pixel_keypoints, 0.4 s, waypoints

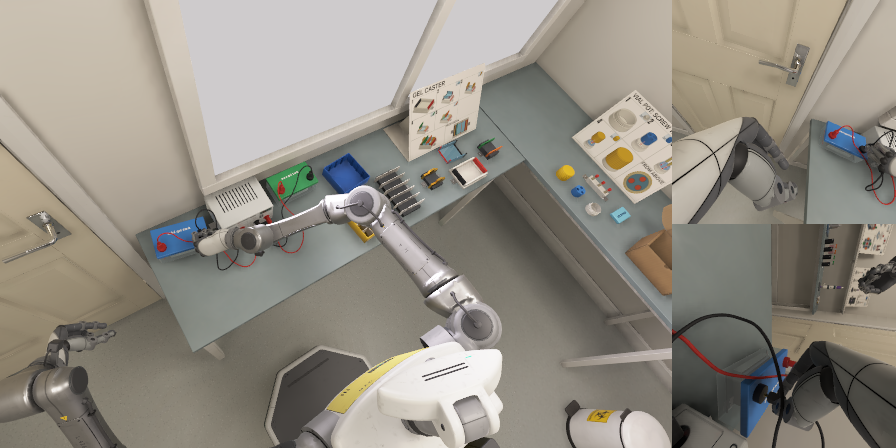R -429 31 1171, -59 -41 69, -77 56 -31, 0, tips 17 40 133, 17 62 135, 7 48 68, -11 47 60. L -562 258 894, 46 -1 89, 83 34 -43, 10, tips 15 -32 134, 16 -69 136, 7 -48 80, -11 -43 72. Base. Camera 2029, 18 -41 -89

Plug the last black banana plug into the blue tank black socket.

R379540507370510508362518505t505541477i509459475m500500500r500500500 L213679500274662498265651502t500500500i500500500m500500500r500500499 B500500500
